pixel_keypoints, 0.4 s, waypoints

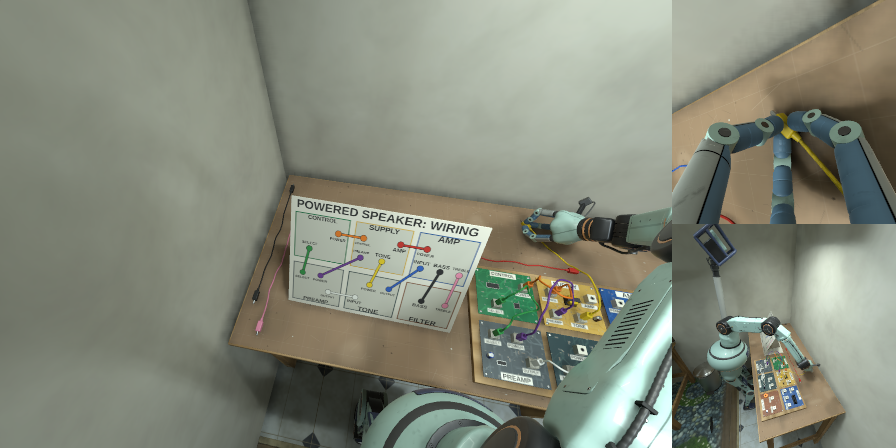R 593 3 873, -30 -7 95, 36 92 18, 8, tips 0 -9 145, 13 5 146, -12 5 146. Base. Camera 754, 0 -54 -84

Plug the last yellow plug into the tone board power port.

R744502456698491462699500460t500510495i480491487m520492488 B500500500
